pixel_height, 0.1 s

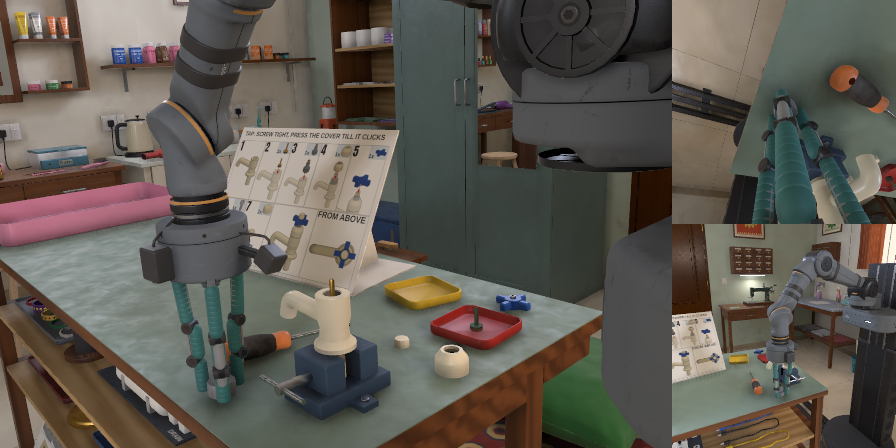R -156 343 653, 1 100 0, -27 0 96, 31. Base. Camera 365, -1 24 97, 100 6 0

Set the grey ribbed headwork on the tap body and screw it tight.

R220377025500500500491
